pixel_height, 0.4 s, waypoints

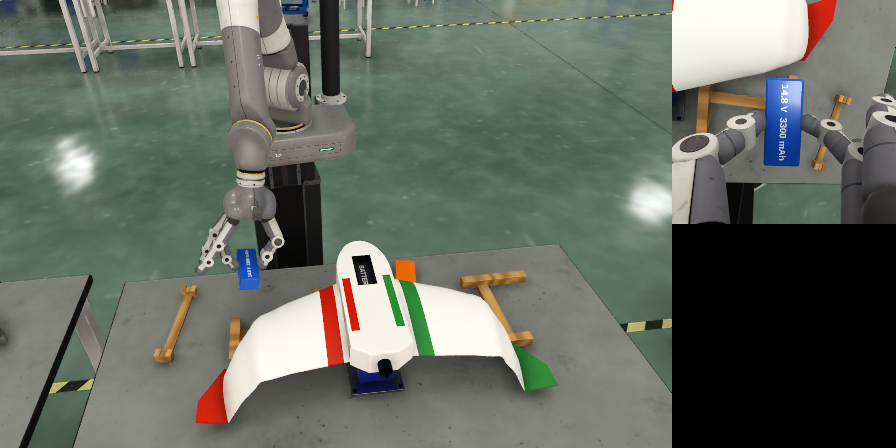R -208 732 867, -10 94 -33, -96 -18 -22, 36, tips 0 -31 175, 30 101 174, 0 28 178, -30 95 177. Base. Camera 981, -1 59 81, 100 2 0

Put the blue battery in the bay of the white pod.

R311247290493506491485t500519493i500506496m500472489r500500500
